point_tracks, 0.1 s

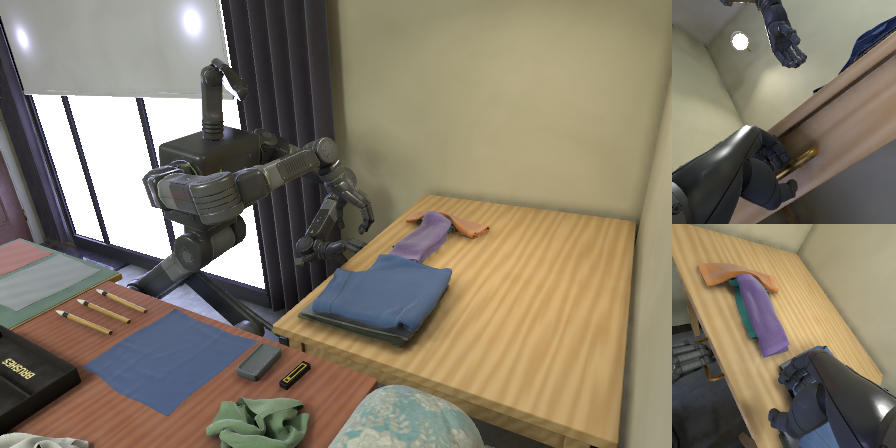R 43 5 1257, -11 91 41, 99 12 -2, 37, tips 15 21 124, 21 73 125, 4 72 126, -12 73 122, -27 76 109. L 86 130 1478, 78 58 -25, -35 73 59, 24, tips 15 -28 124, 21 -67 125, 4 -66 125, -12 -66 122, -27 -68 110. Base. Camera 1413, -7 -92 -40
0: (356.4, 183.1, 1.209)
1: (340.6, 223.4, 1.258)
2: (361.2, 226.0, 1.257)
3: (0.015, 0.021, 0.124)
4: (0.021, 0.073, 0.125)
5: (0.004, 0.072, 0.126)
6: (-0.012, 0.073, 0.122)
7: (-0.027, 0.076, 0.109)
10: (332.8, 241.6, 1.508)
11: (359.3, 268.2, 1.491)
12: (364.6, 258.8, 1.465)
13: (0.015, -0.028, 0.124)
14: (0.021, -0.067, 0.125)
15: (0.004, -0.066, 0.125)
16: (-0.012, -0.066, 0.122)
17: (-0.027, -0.068, 0.110)
base: (0.000, 0.000, 0.000)

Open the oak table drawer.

0: (356.4, 183.1, 1.209)
1: (340.6, 223.4, 1.258)
2: (361.3, 226.0, 1.257)
6: (-0.012, 0.074, 0.122)
10: (332.8, 241.5, 1.508)
11: (359.7, 267.5, 1.489)
12: (364.2, 259.5, 1.467)
13: (0.015, -0.032, 0.124)
14: (0.021, -0.064, 0.125)
15: (0.004, -0.062, 0.125)
16: (-0.012, -0.061, 0.122)
17: (-0.027, -0.062, 0.110)
